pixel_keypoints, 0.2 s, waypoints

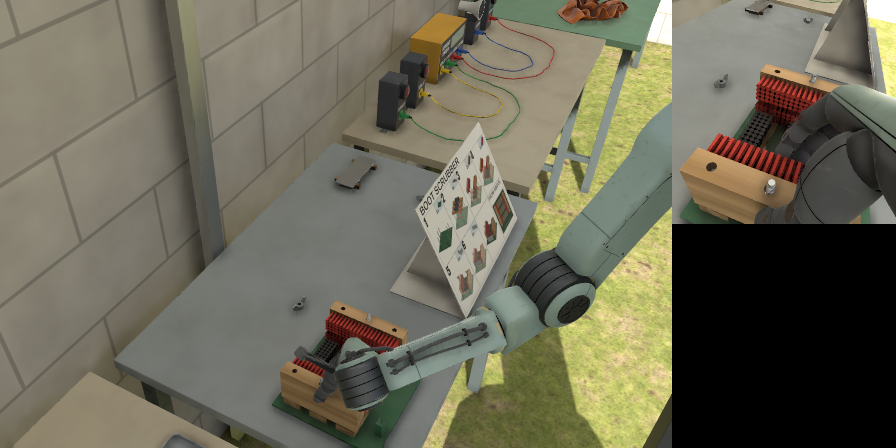R -11 299 1253, -41 58 70, 48 -52 71, 54, tips 19 18 149, 28 91 150, 5 92 150, -16 92 145. Base. Camera 1942, 1 -78 -63

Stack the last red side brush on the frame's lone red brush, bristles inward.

R521682494481750489504703498t500494500i500508500m500508500r500507500 B500500500
